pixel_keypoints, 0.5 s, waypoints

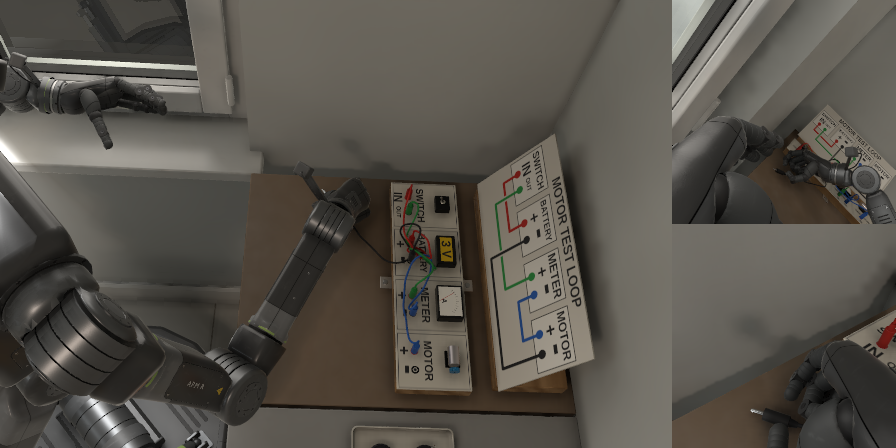R -10 -53 1405, -38 4 92, 80 -50 35, 12, tips 18 28 107, 17 66 108, 6 44 74, -10 40 66, -22 39 60. L -355 -178 1254, 71 68 -18, -69 64 -35, 96, tips 15 12 123, 21 -106 124, 4 -106 125, -13 -107 122, -28 -104 102. Base. Camera 1202, 6 -50 -86

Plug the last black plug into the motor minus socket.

R517458516487471515499460515t500500499i500500500m500500499r499500500l500500499 L254282500 B500500500
